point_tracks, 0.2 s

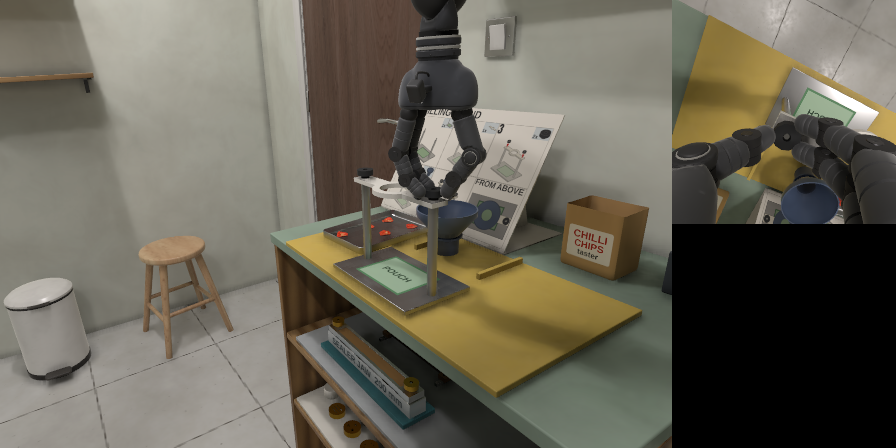R 149 -60 673, 6 94 35, -80 -16 58, 17, tips 0 -20 176, 15 20 178, -15 19 177. Base. Camera 386, -5 -94 -34
0: (436.2, 100.7, 0.631)
1: (446.4, 184.7, 0.662)
2: (423.2, 181.9, 0.683)
3: (0.000, -0.020, 0.176)
4: (0.015, 0.020, 0.178)
5: (-0.015, 0.019, 0.177)
base: (0.000, 0.000, 0.000)

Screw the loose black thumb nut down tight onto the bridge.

0: (435.1, 100.6, 0.631)
1: (438.9, 184.7, 0.663)
2: (428.8, 181.8, 0.681)
3: (0.000, -0.011, 0.173)
4: (0.015, 0.013, 0.175)
5: (-0.015, 0.013, 0.175)
